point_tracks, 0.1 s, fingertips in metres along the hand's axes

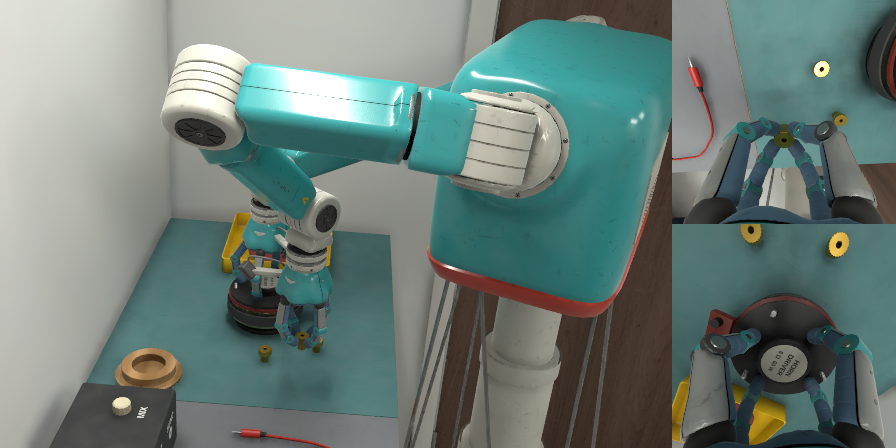R -121 101 1432, -6 89 44, -97 -16 19, 72, tips 0 -41 123, 41 0 123, 0 44 123, -41 0 123. L -52 171 1262, -6 89 44, -63 -38 67, 16, tips 0 15 123, 15 0 123, 0 -15 123, -15 0 123. Base. Camera 801, 7 -90 -44
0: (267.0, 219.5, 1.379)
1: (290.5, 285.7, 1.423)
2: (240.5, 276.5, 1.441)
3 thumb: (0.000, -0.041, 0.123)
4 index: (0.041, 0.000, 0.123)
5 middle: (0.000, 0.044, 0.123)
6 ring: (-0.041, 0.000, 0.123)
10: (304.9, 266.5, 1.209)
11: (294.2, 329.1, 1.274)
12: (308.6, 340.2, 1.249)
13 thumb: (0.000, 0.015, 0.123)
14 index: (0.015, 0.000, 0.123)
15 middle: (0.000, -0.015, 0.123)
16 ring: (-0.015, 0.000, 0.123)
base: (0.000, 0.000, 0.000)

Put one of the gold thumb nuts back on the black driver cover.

0: (266.9, 219.6, 1.378)
1: (290.0, 285.8, 1.423)
2: (240.9, 276.7, 1.440)
3 thumb: (0.000, -0.042, 0.123)
4 index: (0.042, 0.000, 0.124)
5 middle: (0.000, 0.042, 0.123)
10: (304.8, 266.5, 1.209)
11: (297.1, 331.3, 1.269)
12: (305.5, 337.8, 1.254)
13 thumb: (-0.001, 0.003, 0.117)
14 index: (0.001, 0.002, 0.116)
15 middle: (-0.003, 0.001, 0.115)
16 ring: (0.002, 0.002, 0.114)
